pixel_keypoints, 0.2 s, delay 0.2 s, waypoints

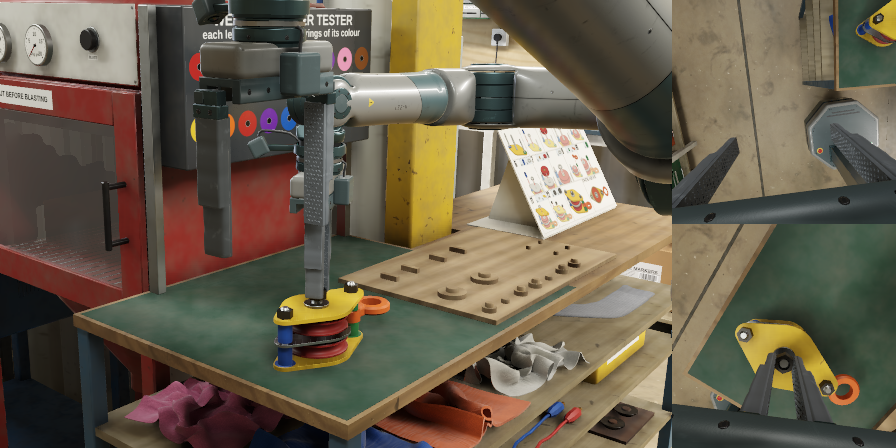R -26 87 1161, -2 97 25, 23 -24 94, 23. L -60 2 762, -1 97 25, 58 -19 79, 128. Base. Camera 474, 2 -97 -25

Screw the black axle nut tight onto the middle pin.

R482467500469593513492590488 L434305501482479501380526501 B500500500
